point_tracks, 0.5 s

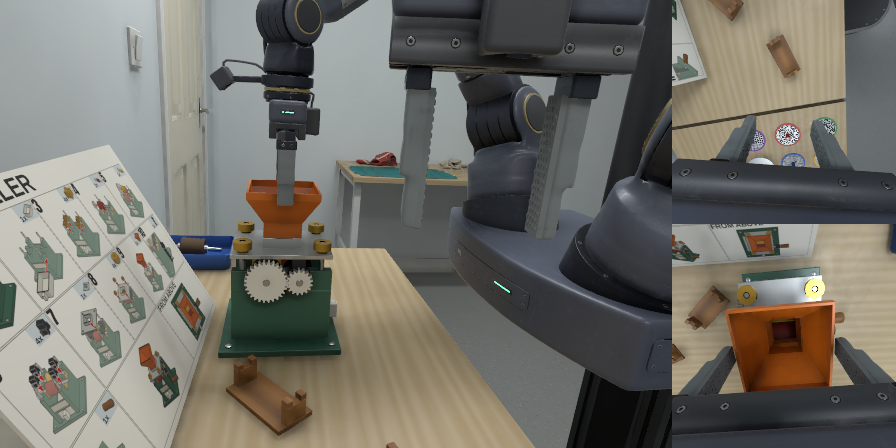R -75 -53 625, -7 96 27, -14 -28 95, 110. L 79 -8 243, -6 96 27, 99 9 -10, 60. Base. Camera 345, 6 -96 -27
0: (286.0, 99.8, 0.592)
1: (284.5, 196.3, 0.563)
2: (281.9, 178.2, 0.686)
10: (511.3, -32.1, 0.211)
11: (549.6, 214.2, 0.239)
12: (403.9, 202.2, 0.247)
base: (0.000, 0.000, 0.000)

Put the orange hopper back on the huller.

0: (307.8, 68.6, 0.614)
1: (307.5, 160.0, 0.585)
2: (301.0, 148.7, 0.709)
